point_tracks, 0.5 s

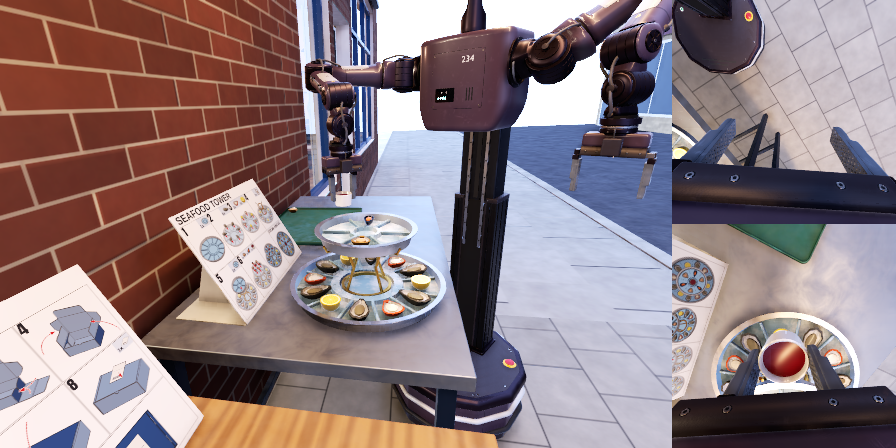R 22 -85 1047, 5 94 33, 94 -15 31, 52. L 597 -78 764, 5 94 33, 69 20 -69, 110. Base. Camera 482, -5 -94 -33
0: (340.5, 154.9, 1.007)
1: (330.8, 196.4, 1.035)
2: (353.1, 193.3, 1.058)
10: (616.5, 132.1, 0.725)
11: (643.2, 192.0, 0.719)
12: (570.5, 184.2, 0.809)
base: (0.000, 0.000, 0.000)

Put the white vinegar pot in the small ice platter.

0: (354.1, 156.5, 0.890)
1: (344.4, 203.0, 0.919)
2: (366.4, 199.8, 0.938)
10: (616.9, 132.2, 0.724)
11: (643.6, 192.1, 0.719)
12: (570.8, 184.3, 0.809)
